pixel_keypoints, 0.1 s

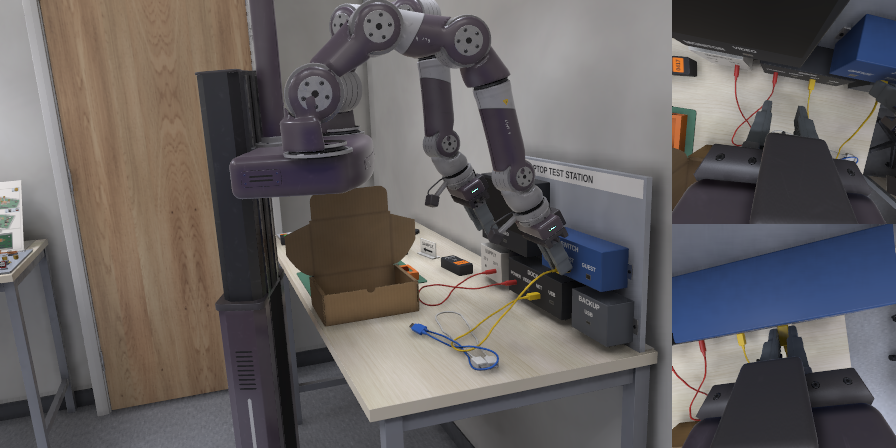R 461 84 1224, 52 80 30, 23 21 -95, 14. L 344 4 1371, 51 80 31, 24 21 -95, 34. Base. Camera 540, -7 -97 -22

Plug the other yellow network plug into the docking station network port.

R700489502723556497728560508 L624437500653505500642497500 B500500500
